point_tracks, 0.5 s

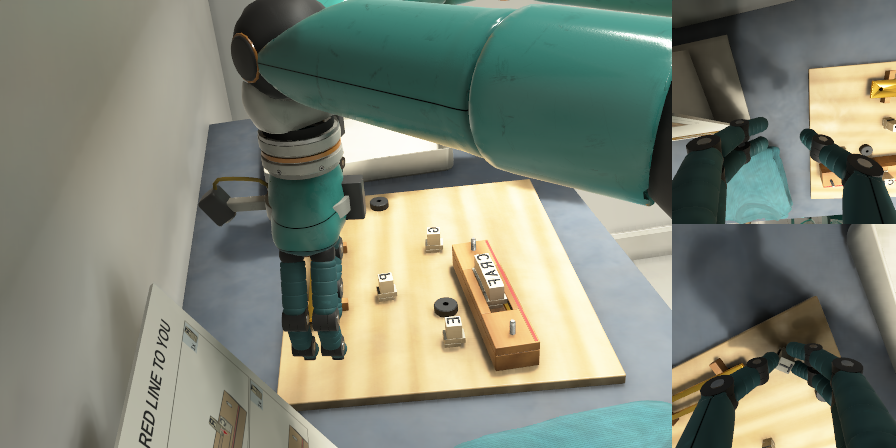R -22 -32 1005, 11 85 51, 40 -51 77, 9, tips 0 -14 146, 12 10 146, -12 14 147. L -8 83 612, 11 87 48, 14 -49 86, 33, tips 0 26 146, 12 -25 147, -12 -24 146. Base. Camera 526, -11 -85 -51
0: (308.2, 118.3, 0.944)
1: (314.7, 204.9, 0.994)
2: (323.5, 194.7, 1.017)
3: (0.000, -0.014, 0.146)
4: (0.012, 0.010, 0.146)
5: (-0.012, 0.014, 0.147)
10: (307.2, 194.2, 0.554)
11: (330.5, 303.9, 0.635)
12: (321.1, 342.7, 0.589)
13: (0.000, 0.026, 0.146)
14: (0.012, -0.025, 0.147)
15: (-0.012, -0.024, 0.146)
base: (0.000, 0.000, 0.000)

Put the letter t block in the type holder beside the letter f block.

0: (314.5, 94.5, 0.907)
1: (324.1, 184.1, 0.960)
2: (327.6, 176.9, 0.976)
3: (0.000, -0.007, 0.143)
4: (0.012, 0.007, 0.145)
5: (-0.012, 0.007, 0.145)
10: (307.0, 194.2, 0.554)
11: (330.3, 304.0, 0.634)
12: (321.0, 342.6, 0.589)
